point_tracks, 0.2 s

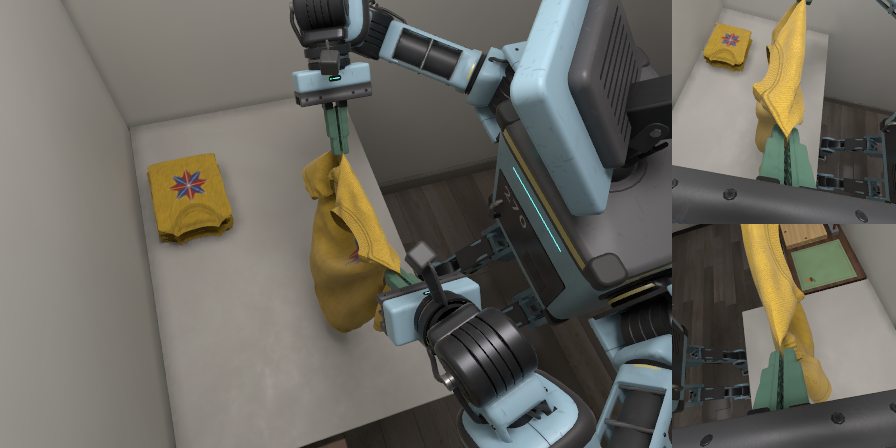R 6 -125 715, 13 91 39, -96 21 -19, 2. L 83 75 615, -27 -24 93, 95 -23 22, 3. Base. Camera 1053, 8 -45 -89
0: (328.8, 67.0, 0.668)
1: (345.2, 144.2, 0.717)
2: (331.9, 146.7, 0.713)
10: (437.7, 314.9, 0.503)
11: (402.8, 275.0, 0.617)
12: (387.5, 279.3, 0.612)
base: (0.000, 0.000, 0.000)

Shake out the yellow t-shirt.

0: (321.4, 63.1, 0.657)
1: (338.4, 141.7, 0.706)
2: (326.3, 144.0, 0.702)
10: (430.5, 315.2, 0.492)
11: (397.5, 274.2, 0.606)
12: (380.3, 279.0, 0.601)
